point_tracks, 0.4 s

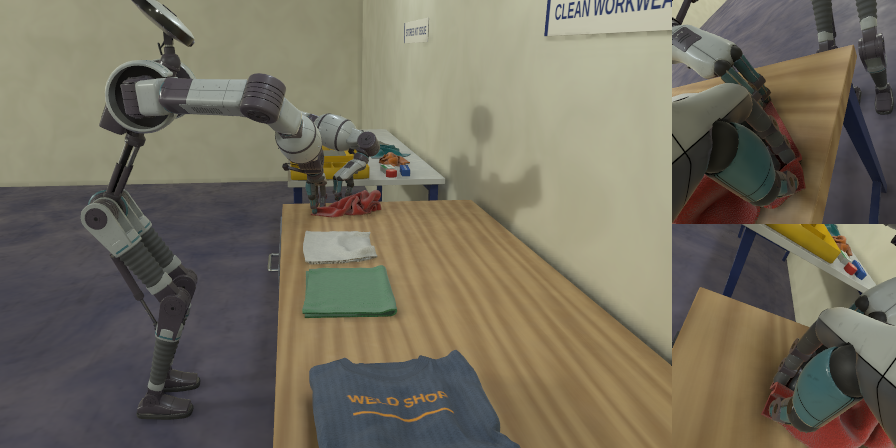R -77 -63 2268, 1 95 32, 27 -31 91, 16, tips 21 39 154, 29 74 155, 6 76 155. L 32 -100 2388, -2 96 27, 72 -17 68, 11, tips 21 -42 154, 30 -74 156, 6 -72 155. Base. Camera 1417, 0 -96 -29
0: (314.6, 177.0, 2.230)
1: (313.7, 208.2, 2.251)
2: (316.6, 205.6, 2.284)
3: (0.021, 0.039, 0.154)
4: (0.029, 0.074, 0.155)
5: (0.006, 0.076, 0.155)
10: (343.5, 169.9, 2.356)
11: (345.4, 198.2, 2.399)
12: (340.2, 199.3, 2.378)
13: (0.021, -0.042, 0.154)
14: (0.030, -0.074, 0.156)
15: (0.006, -0.072, 0.155)
base: (0.000, 0.000, 0.000)

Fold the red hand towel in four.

0: (314.7, 178.0, 2.231)
1: (314.4, 208.6, 2.260)
2: (316.0, 207.1, 2.278)
3: (0.021, 0.050, 0.153)
4: (0.029, 0.064, 0.155)
5: (0.006, 0.067, 0.155)
10: (343.8, 170.6, 2.358)
11: (344.7, 199.1, 2.397)
12: (341.3, 199.8, 2.384)
13: (0.021, -0.052, 0.154)
14: (0.030, -0.070, 0.155)
15: (0.006, -0.063, 0.155)
